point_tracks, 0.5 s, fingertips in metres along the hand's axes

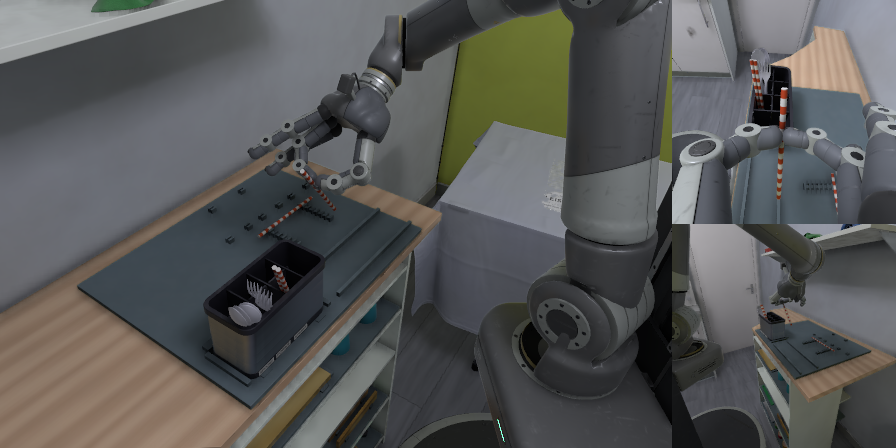R -37 -65 836, -54 84 -11, -80 -46 40, 0, tips 0 -14 158, 30 101 174, 0 8 160, -30 95 176. Base. Camera 681, 2 -80 -60
0: (352.1, 120.3, 0.849)
1: (316.7, 184.7, 0.832)
2: (306.9, 179.3, 0.840)
3 thumb: (0.000, -0.014, 0.158)
4 index: (0.030, 0.101, 0.174)
5 middle: (0.000, 0.008, 0.160)
6 ring: (-0.030, 0.095, 0.176)
base: (0.000, 0.000, 0.000)

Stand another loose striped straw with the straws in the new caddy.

0: (347.1, 143.0, 0.788)
1: (304.7, 202.7, 0.737)
2: (293.6, 197.0, 0.745)
3 thumb: (0.000, -0.010, 0.156)
4 index: (0.030, 0.100, 0.175)
5 middle: (0.000, 0.001, 0.156)
6 ring: (-0.030, 0.096, 0.176)
